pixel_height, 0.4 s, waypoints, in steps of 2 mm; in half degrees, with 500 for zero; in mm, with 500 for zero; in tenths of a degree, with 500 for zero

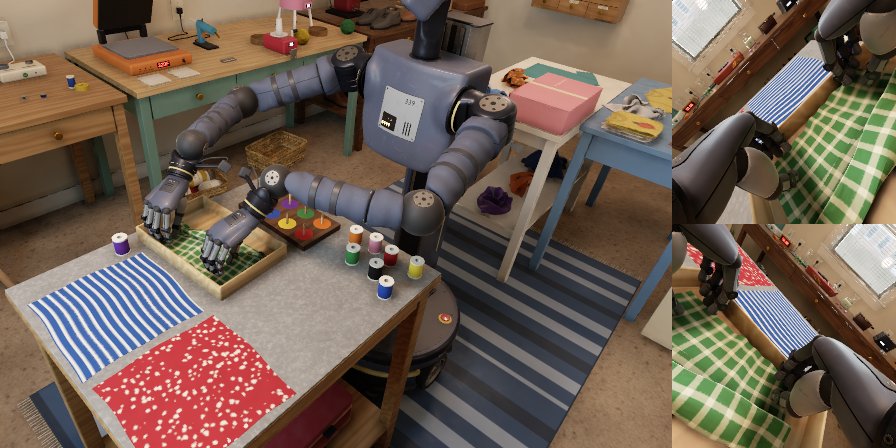R -338 712 888, -7 98 -20, -33 -21 -92, 10, tips 15 34 124, 21 59 125, 4 59 125, -13 60 122, -28 62 109. L -205 712 805, -13 98 -11, 78 17 60, 25, tips 15 -27 124, 21 -67 125, 4 -67 125, -13 -68 122, -28 -70 109. Base. Camera 1525, 4 59 81, 100 -7 0

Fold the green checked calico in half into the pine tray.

R170238402500500500504t500497500i500503500m500503500r501502500l500502500 L221264401501500500503t500502500i500498500m500498500r500499500l500499500 B500500500
